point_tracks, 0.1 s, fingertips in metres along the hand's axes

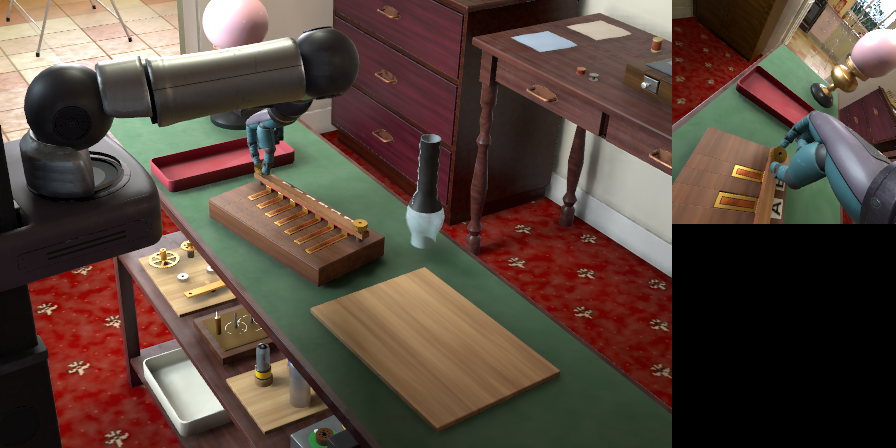R -144 -117 1865, -4 87 50, -51 -44 74, 14, tips 16 27 124, 15 67 125, 7 45 63, -10 43 56, -22 42 51. Base. Camera 940, 2 -86 -51
0: (261.1, 105.5, 1.806)
1: (265.0, 166.3, 1.853)
2: (256.9, 159.2, 1.878)
3 thumb: (0.016, 0.027, 0.124)
4 index: (0.015, 0.067, 0.125)
5 middle: (0.007, 0.045, 0.063)
6 ring: (-0.010, 0.043, 0.056)
7 little: (-0.022, 0.042, 0.051)
base: (0.000, 0.000, 0.000)

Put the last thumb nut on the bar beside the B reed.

0: (259.5, 102.0, 1.799)
1: (267.5, 161.8, 1.852)
2: (251.0, 157.2, 1.866)
3 thumb: (0.016, 0.024, 0.124)
4 index: (0.015, 0.069, 0.125)
7 little: (-0.021, 0.042, 0.051)
